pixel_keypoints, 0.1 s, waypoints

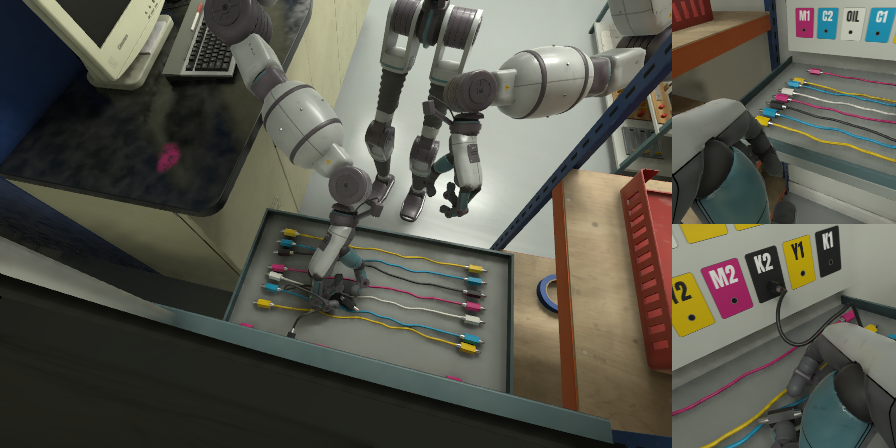R 27 168 731, 40 86 32, -86 47 -19, 15, tips 24 36 134, 25 89 136, 8 55 93. L 240 -49 793, -34 61 71, -45 -77 45, 17, tips 24 -32 133, 25 -84 135, 9 -55 93. Base. Camera 1539, -7 -46 -88

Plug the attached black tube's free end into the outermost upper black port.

R489545497519605498503619496t500498500i499504500m500500500 L629413500593457502604479498t500500500i500499500m500500500 B500500500
